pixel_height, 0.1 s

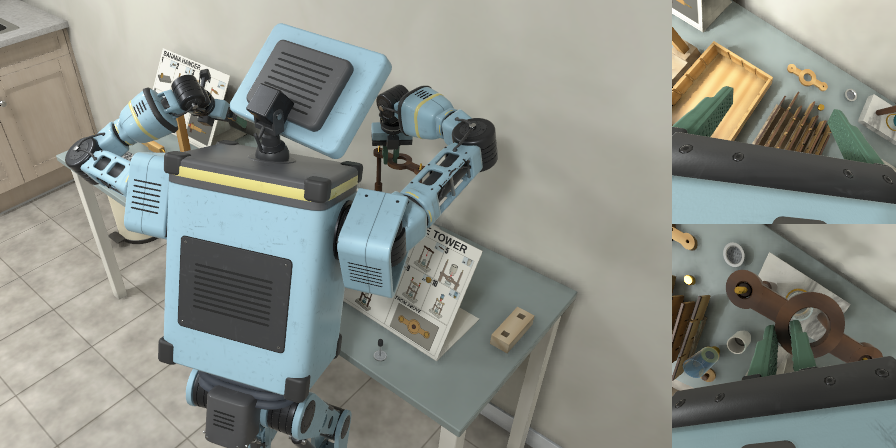R 132 939 1512, -1 98 20, 100 0 1, 16. L -342 839 1584, 26 72 64, 93 0 -37, 110. Base. Camera 1207, -2 61 79, 100 3 0

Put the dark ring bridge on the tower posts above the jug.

R389160263500500500484 B500500500
